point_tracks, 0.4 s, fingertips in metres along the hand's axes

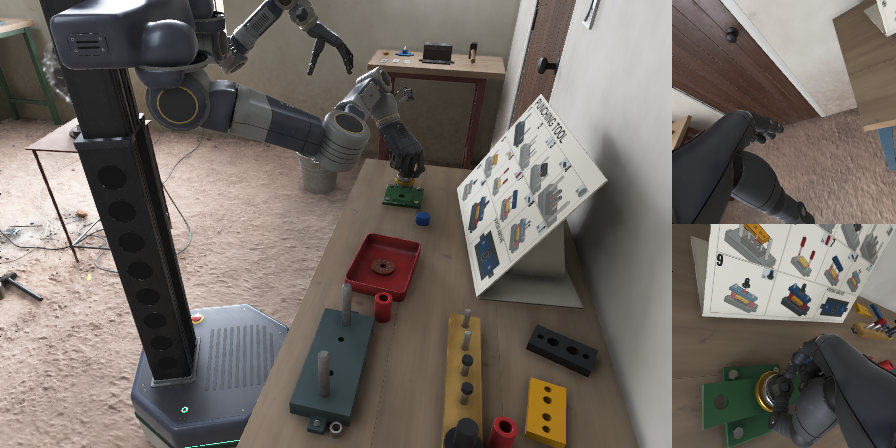R 175 -123 1157, 0 83 56, 63 43 -64, 10, tips 17 30 107, 18 64 108, 7 45 62, -10 43 56, -22 42 51. L -18 -457 1356, -1 83 55, -99 8 -13, 96, tips 15 12 123, 21 -106 124, 4 -106 125, -13 -107 122, -28 -104 102. Base. Camera 1425, 0 -83 -55
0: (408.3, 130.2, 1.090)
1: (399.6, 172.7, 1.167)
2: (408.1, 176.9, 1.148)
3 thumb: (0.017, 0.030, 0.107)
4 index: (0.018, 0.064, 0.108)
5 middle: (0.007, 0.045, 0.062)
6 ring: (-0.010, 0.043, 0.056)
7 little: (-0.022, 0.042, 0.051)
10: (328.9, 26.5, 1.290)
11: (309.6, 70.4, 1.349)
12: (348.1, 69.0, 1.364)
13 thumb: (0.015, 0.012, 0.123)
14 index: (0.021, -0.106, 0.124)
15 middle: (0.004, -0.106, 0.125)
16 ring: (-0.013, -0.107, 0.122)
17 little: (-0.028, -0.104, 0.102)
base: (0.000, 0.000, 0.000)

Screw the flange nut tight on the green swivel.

0: (408.2, 130.6, 1.093)
1: (402.1, 173.3, 1.168)
2: (405.7, 176.8, 1.152)
3 thumb: (0.019, 0.046, 0.098)
4 index: (0.022, 0.044, 0.096)
5 middle: (0.007, 0.044, 0.063)
7 little: (-0.021, 0.041, 0.051)
10: (329.0, 26.7, 1.290)
11: (309.7, 70.5, 1.349)
12: (348.2, 69.1, 1.365)
